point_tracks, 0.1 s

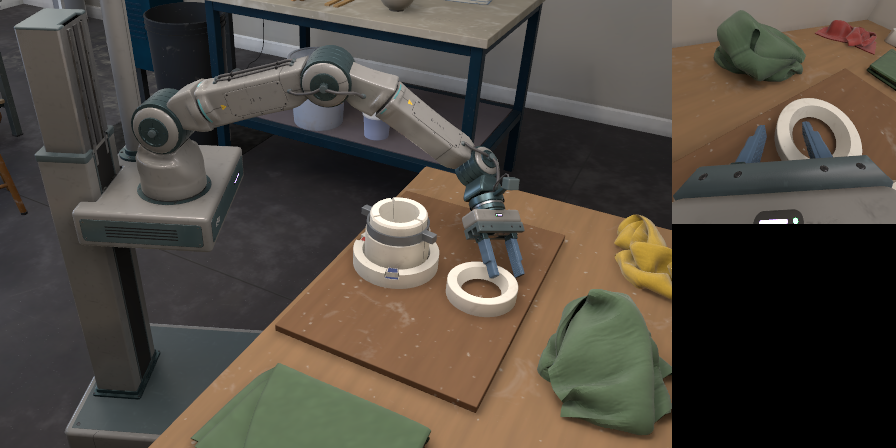R 326 90 1276, 17 92 -36, -89 -1 -45, 51. Base. Camera 1615, 1 -84 -54
0: (488.7, 212.7, 1.319)
1: (519.0, 269.3, 1.292)
2: (490.1, 270.2, 1.260)
base: (0.000, 0.000, 0.000)

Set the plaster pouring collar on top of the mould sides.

0: (488.8, 217.0, 1.321)
1: (518.4, 273.6, 1.293)
2: (491.2, 274.6, 1.263)
